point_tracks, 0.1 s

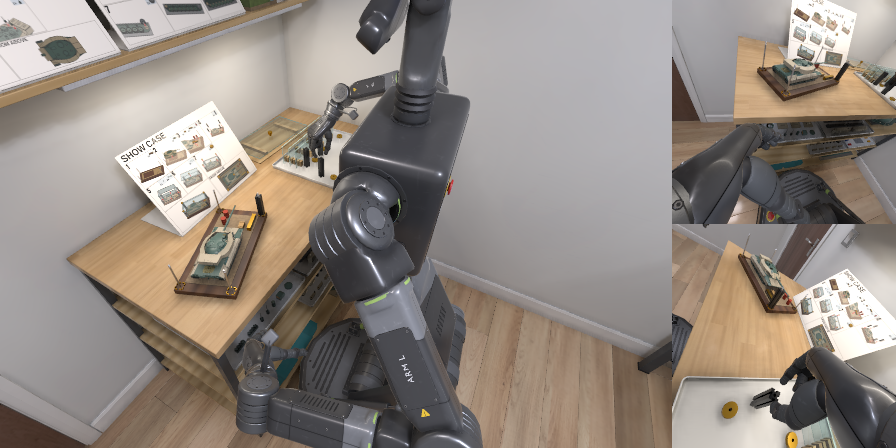R -58 -269 1265, 0 72 70, -86 35 -36, 15, tips 15 26 125, 16 68 126, 7 43 74, -10 40 66, -21 39 60. L -127 281 784, 47 6 88, 86 18 -47, 96, tips 15 12 123, 21 -106 124, 4 -106 125, -13 -107 122, -28 -104 102. Base. Camera 804, 1 -71 -70
0: (318.8, 122.9, 1.181)
1: (323.8, 150.9, 1.272)
2: (315.6, 153.4, 1.259)
3: (0.015, 0.026, 0.125)
4: (0.016, 0.068, 0.126)
5: (0.007, 0.043, 0.074)
6: (-0.010, 0.040, 0.066)
7: (-0.021, 0.039, 0.060)
10: (244.4, 357.5, 0.678)
11: (300.8, 351.5, 0.756)
12: (262.0, 334.3, 0.811)
13: (0.015, 0.012, 0.123)
14: (0.021, -0.106, 0.124)
15: (0.004, -0.106, 0.125)
16: (-0.013, -0.107, 0.122)
17: (-0.028, -0.104, 0.102)
base: (0.000, 0.000, 0.000)

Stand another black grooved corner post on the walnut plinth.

0: (318.7, 127.0, 1.192)
1: (323.6, 154.5, 1.282)
2: (315.6, 157.0, 1.269)
4: (0.015, 0.068, 0.126)
5: (0.007, 0.043, 0.073)
10: (244.4, 357.6, 0.678)
11: (300.9, 351.5, 0.756)
12: (262.0, 334.3, 0.811)
